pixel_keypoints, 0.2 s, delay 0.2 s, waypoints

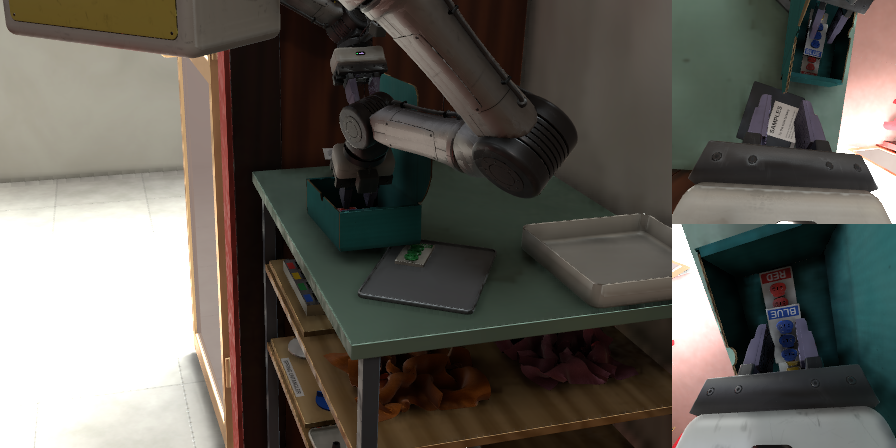R 35 -48 1466, -11 65 75, 98 -8 20, 30. L 55 -228 1607, 17 94 -30, -97 10 -24, 31. Base. Camera 563, 1 -93 -37

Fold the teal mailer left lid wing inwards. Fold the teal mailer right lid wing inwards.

R517337462491419464524416465 L517233500515318500542315500 B500500500
